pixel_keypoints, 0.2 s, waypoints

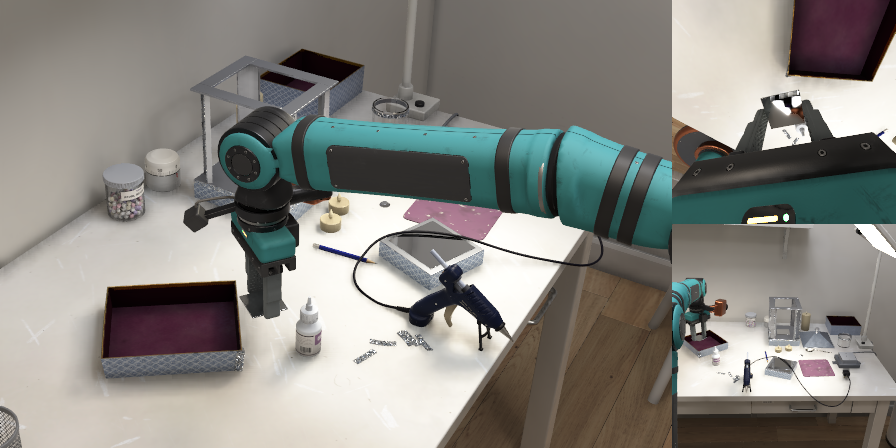R -97 96 1354, -3 84 54, -42 -50 75, 49. Camera 1714, 4 -84 -54

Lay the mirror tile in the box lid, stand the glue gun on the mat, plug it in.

R380476517389608517377568515
